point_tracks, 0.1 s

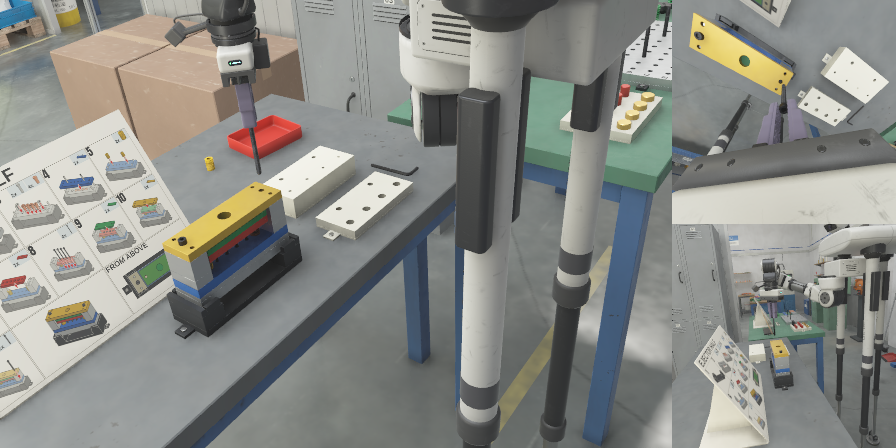R -132 -163 1025, 10 82 56, -9 -56 83, 12. Base. Camera 698, -10 -82 -56
0: (233.5, 38.5, 0.958)
1: (248.0, 120.0, 1.012)
2: (248.2, 111.1, 1.038)
base: (0.000, 0.000, 0.000)

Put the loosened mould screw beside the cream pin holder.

0: (241.0, 19.1, 0.981)
1: (252.9, 98.4, 1.041)
2: (256.9, 93.0, 1.057)
